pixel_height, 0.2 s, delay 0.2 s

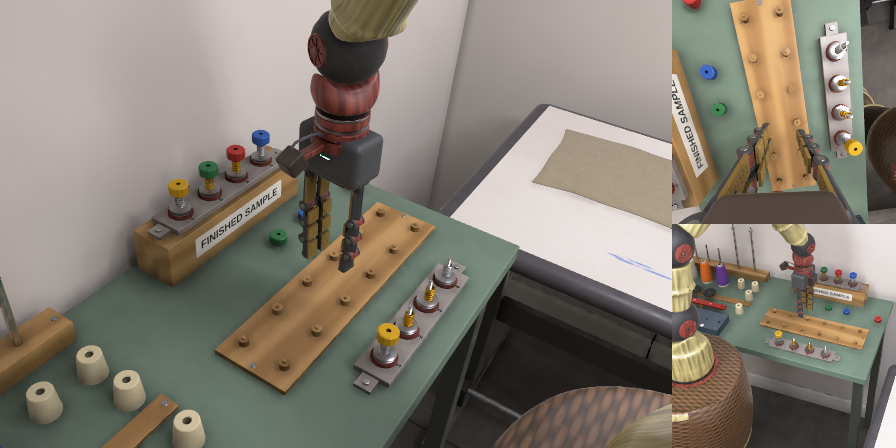R 32 531 645, 0 100 0, 76 -1 -65, 40. Camera 623, 4 60 80, 100 -7 0

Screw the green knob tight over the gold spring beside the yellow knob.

R305221090500406500500
